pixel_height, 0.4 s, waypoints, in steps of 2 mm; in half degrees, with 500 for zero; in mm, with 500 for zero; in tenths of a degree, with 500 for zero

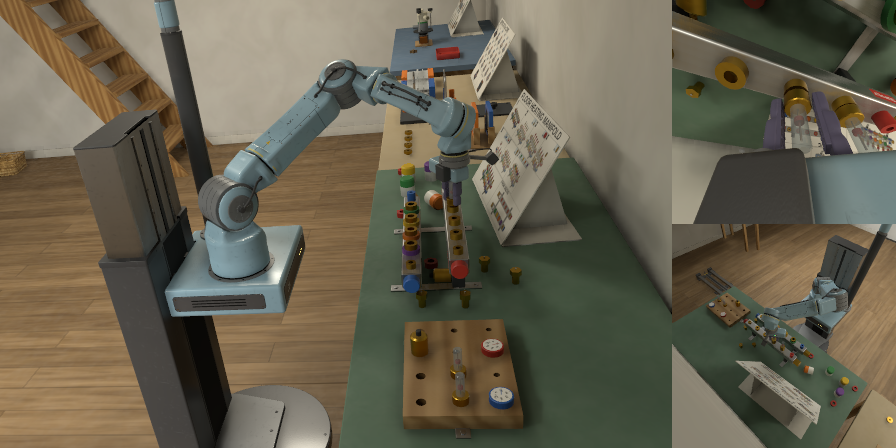R 209 631 1349, 0 100 0, -44 0 90, 28. Base. Camera 1591, -5 44 90, 99 11 0

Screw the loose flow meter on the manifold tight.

R455199479501495500508
